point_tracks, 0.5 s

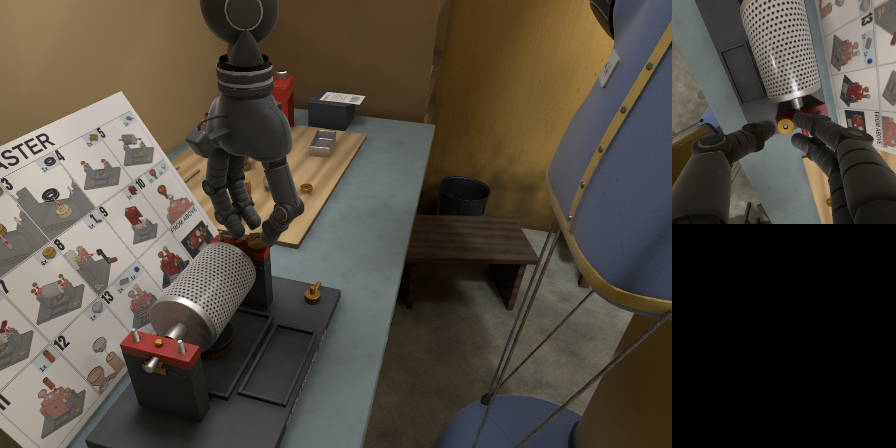R -104 2 608, -3 83 55, -81 -35 48, 21, tips 0 -23 176, 15 21 178, -15 21 178. Camera 1293, 3 -84 -55
0: (249.1, 138.3, 0.542)
1: (267.0, 229.7, 0.598)
2: (244.3, 218.8, 0.618)
3: (0.000, -0.023, 0.176)
4: (0.015, 0.021, 0.178)
5: (-0.015, 0.021, 0.178)

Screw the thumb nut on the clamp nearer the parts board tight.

0: (249.5, 145.3, 0.548)
1: (271.3, 231.8, 0.610)
2: (241.2, 227.6, 0.617)
